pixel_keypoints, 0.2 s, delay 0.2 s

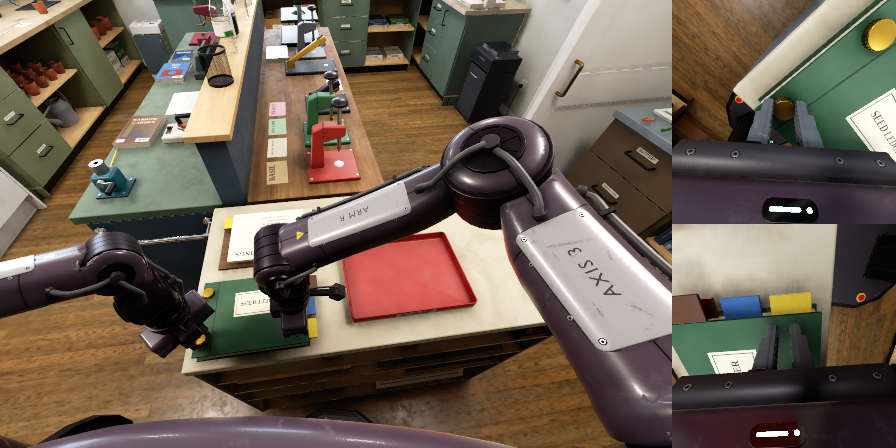R -83 220 618, 0 64 77, 13 77 -63, 13. L -294 245 588, 0 63 77, 61 -61 50, 23. Base. Head 4 50. Camera 663, 0 -64 -77

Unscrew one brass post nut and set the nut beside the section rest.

R456612502462635502463656502 L337638500363658498362680501 B500500500
